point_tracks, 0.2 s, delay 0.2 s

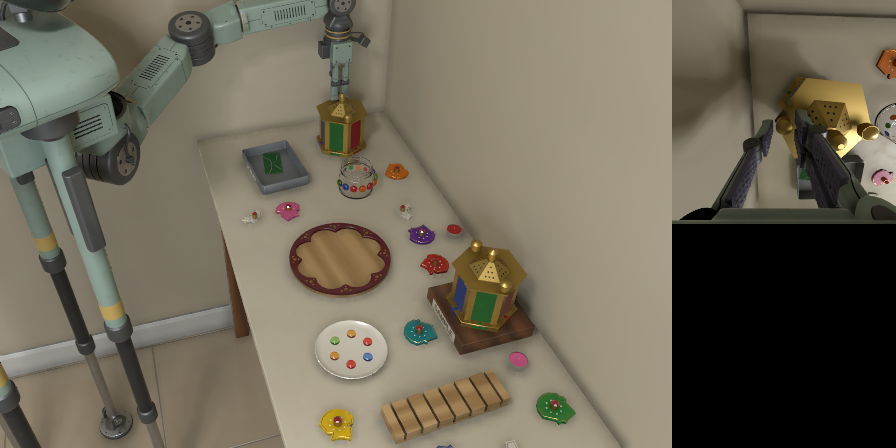R 2 -355 1714, -2 75 66, 33 62 -71, 27. Base. Camera 1775, 2 -75 -66
0: (336.5, 45.8, 1.636)
1: (332.7, 84.1, 1.731)
2: (338.6, 92.7, 1.698)
base: (0.000, 0.000, 0.000)

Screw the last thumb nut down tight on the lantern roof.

0: (336.5, 45.9, 1.635)
1: (331.1, 86.6, 1.721)
2: (340.3, 90.2, 1.707)
